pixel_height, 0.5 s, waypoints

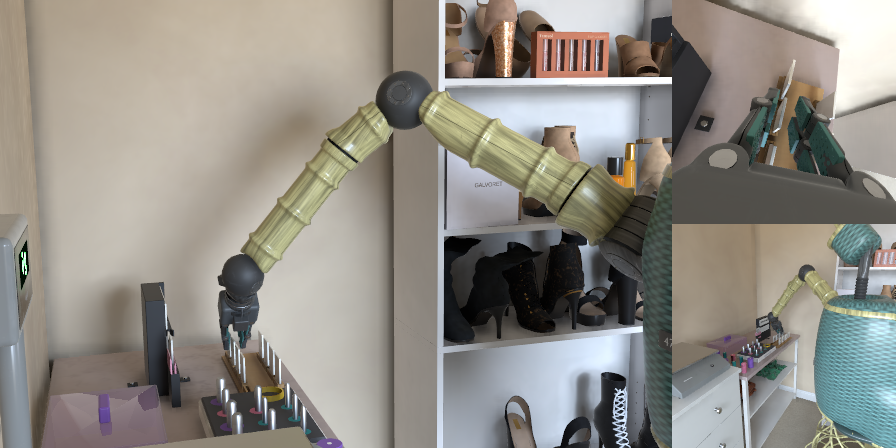R -238 521 1789, -18 74 64, 96 0 27, 24. Base. Camera 605, 0 15 99, 100 1 0

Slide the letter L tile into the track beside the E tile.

R233337077499500500476 B500500500
